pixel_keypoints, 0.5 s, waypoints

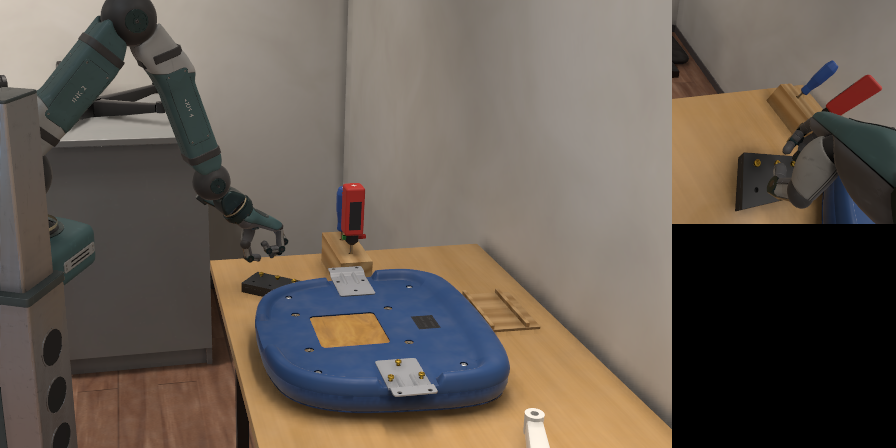R -152 80 1889, 2 93 36, 87 -20 45, 8, tips 17 30 107, 18 64 108, 6 44 74. Base. Camera 787, 3 -94 -34

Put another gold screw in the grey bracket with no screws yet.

R423504515422582516431578514t500500500i499500500m500500500 B500500500
